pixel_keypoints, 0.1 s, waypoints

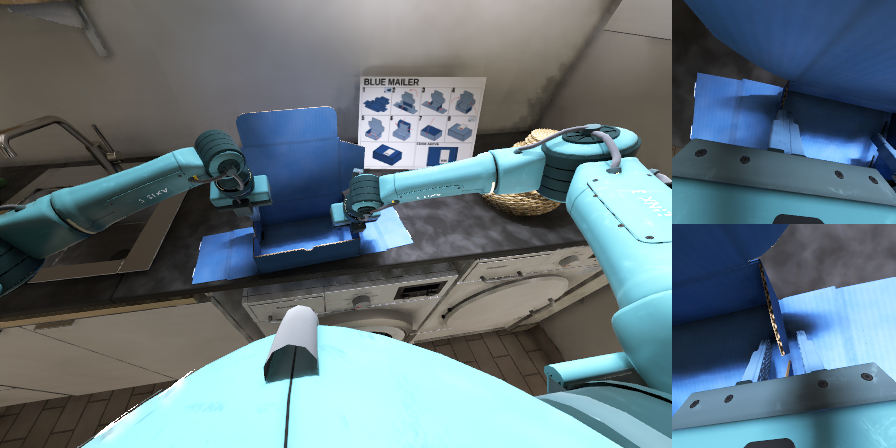R 33 2 627, -12 28 95, 97 -16 16, 36. L -201 -21 554, -6 44 90, 98 -16 14, 0. Base. Head -8 47. Camera 478, 0 -68 -73

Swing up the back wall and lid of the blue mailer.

R519481508508503512514501503 L404444510423486508415488508 B500500500 E499499
